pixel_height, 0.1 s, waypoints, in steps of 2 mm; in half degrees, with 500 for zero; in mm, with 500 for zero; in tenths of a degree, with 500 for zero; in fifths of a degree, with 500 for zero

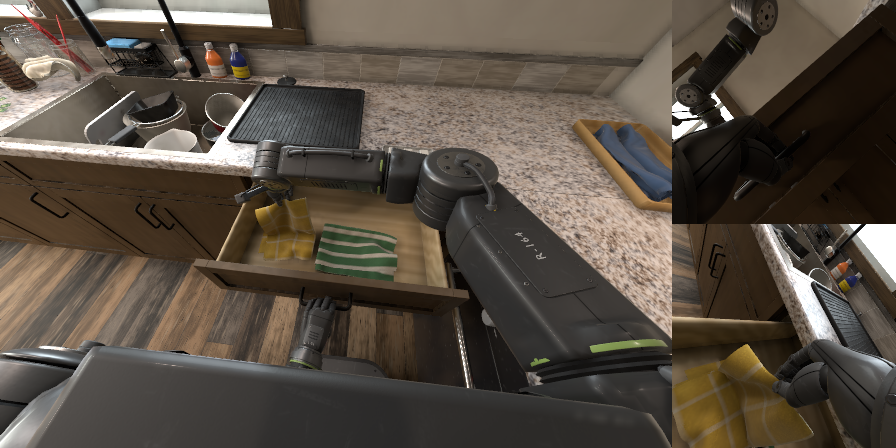R -147 451 390, 11 99 -4, -45 9 89, 0, tips 16 38 103, 19 49 106, 5 48 106, -11 42 103, -23 44 92. L -10 560 152, 21 69 69, -20 72 -67, 0, tips 13 -40 101, 16 -46 105, 4 -41 103, -10 -41 103, -24 -46 92. Base. Head 6 54. Camera 1343, 0 81 58, 100 0 0

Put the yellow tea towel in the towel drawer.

R280201444500502500500t502528482i497479490m499489495r500500499l500500500 L331307393499500500500t506475484i501519491m500504498r500499500l501503499 B500500500 E499500
